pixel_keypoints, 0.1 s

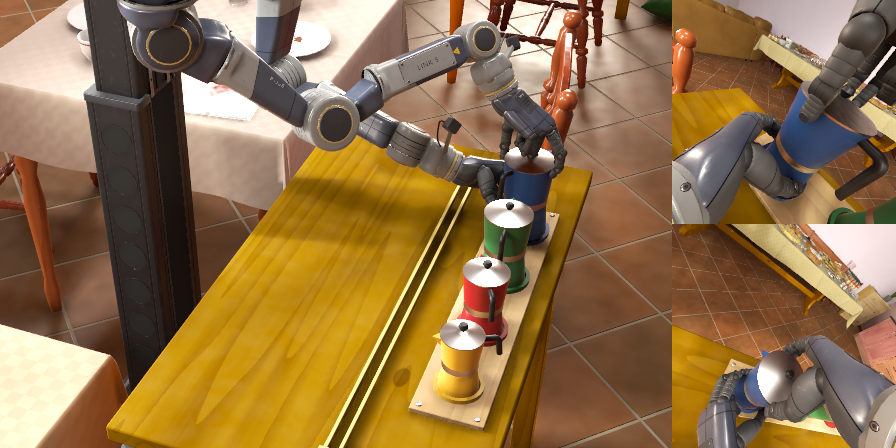R 340 -113 1863, 0 81 59, 85 31 -43, 81, tips 15 2 124, 25 98 125, 6 98 125, -10 43 56, -22 41 51. L 338 -29 1934, 53 80 -28, -79 35 -49, 71, tips 14 -2 125, 24 -88 125, 6 -87 125, -10 -41 57, -22 -41 52. Base. Camera 1159, 0 -81 -59

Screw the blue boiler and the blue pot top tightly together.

R697310500670386501709413498t503547491i498473501m500475498r500500500l500500500 L645399500667486502696464498t503461495i498520498m499520496r500500500l500500499 B500500500
